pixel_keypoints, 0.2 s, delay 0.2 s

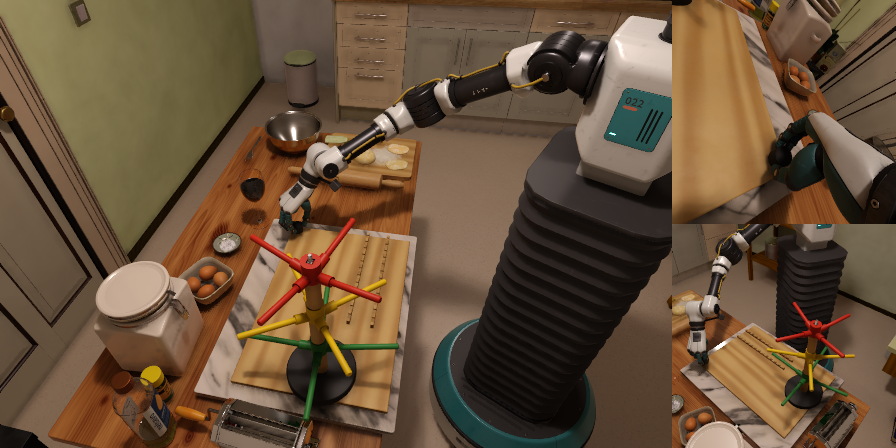R -115 5 1318, 3 73 69, -83 40 -39, 24, tips 15 25 124, 24 64 126, 6 65 125, -9 40 59, -21 40 54. Base. Camera 1712, -3 -73 -69

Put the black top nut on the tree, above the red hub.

R456452493464496491456502496t502514497i499492498m500494498r499502497l500502497 B500500500
